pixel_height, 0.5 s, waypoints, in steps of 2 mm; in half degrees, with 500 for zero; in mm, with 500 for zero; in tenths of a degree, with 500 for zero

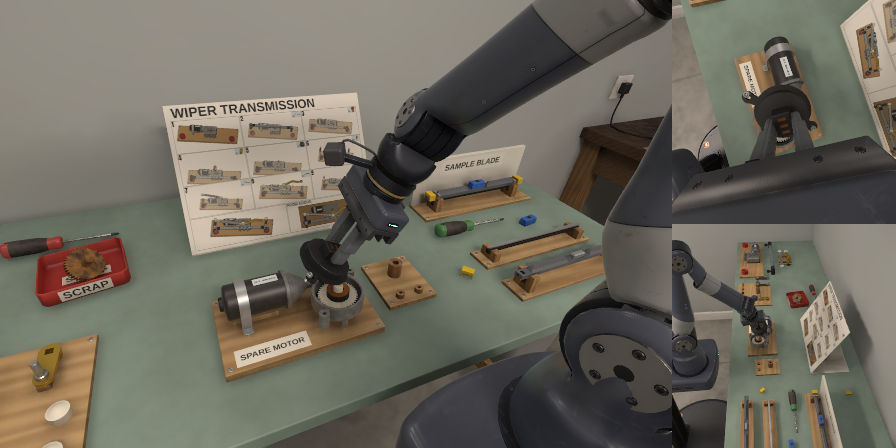R 15 349 448, -47 88 2, -33 -20 92, 23. Base. Camera 1359, 2 56 83, 100 -4 0

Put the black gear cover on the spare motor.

R337250504504498476490
